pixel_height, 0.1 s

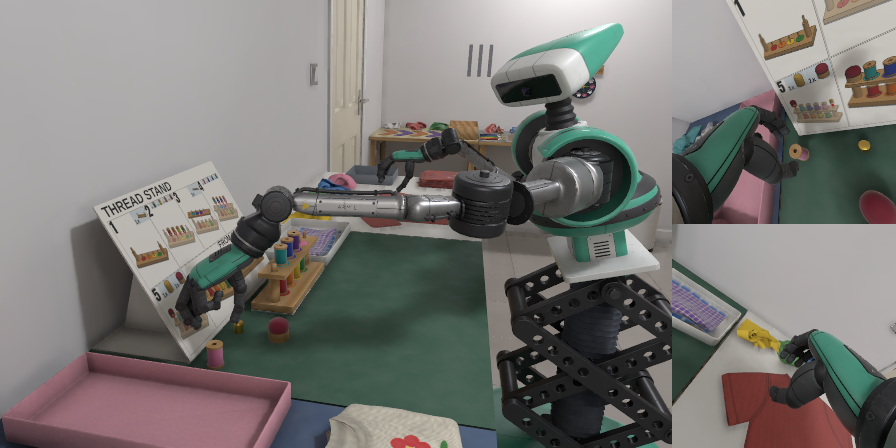R 172 367 1605, -38 92 12, -87 -40 28, 47, tips 14 16 124, 21 78 125, 4 78 125, -13 78 122, -28 80 110. L -195 410 790, 0 100 1, 98 0 20, 45, tips 15 -17 124, 24 -77 125, 7 -77 125, -10 -40 66, -22 -39 60. Base. Camera 496, 0 30 95, 100 -1 0

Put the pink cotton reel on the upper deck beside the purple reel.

R389182129t500500500i500500500r500501500l500500500 L212324074500499500501t500499500i500501500m500500500r500501500l500500500 B500500500
